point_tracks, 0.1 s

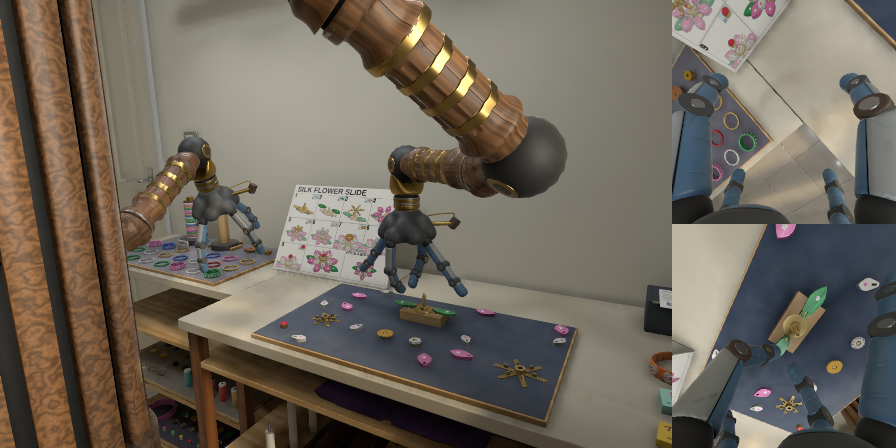R 167 141 1086, 4 98 22, -72 18 -67, 21, tips 0 -20 179, 146 0 157, 0 20 179, -139 0 164. L -297 58 1306, 22 85 48, 83 9 -55, 195, tips 0 110 179, 110 0 179, 0 -110 179, -110 0 179. Base. Camera 470, -4 -98 -21
0: (405.7, 233.4, 1.060)
1: (411.2, 280.4, 1.100)
2: (400.5, 285.0, 1.072)
3: (0.000, -0.020, 0.179)
4: (0.146, 0.000, 0.157)
5: (0.000, 0.020, 0.179)
6: (-0.139, 0.000, 0.164)
10: (215.7, 206.7, 1.249)
11: (258.4, 247.9, 1.247)
12: (204.7, 239.2, 1.365)
13: (0.000, 0.110, 0.179)
14: (0.110, 0.000, 0.179)
15: (0.000, -0.110, 0.179)
16: (-0.110, 0.000, 0.179)
base: (0.000, 0.000, 0.000)

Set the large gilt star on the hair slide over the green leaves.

0: (418.5, 231.1, 1.021)
1: (424.6, 280.5, 1.057)
2: (411.8, 284.6, 1.034)
3: (0.000, -0.021, 0.179)
4: (0.146, 0.000, 0.158)
6: (-0.142, 0.000, 0.161)
10: (215.6, 206.6, 1.249)
11: (258.3, 247.8, 1.247)
12: (204.6, 239.2, 1.365)
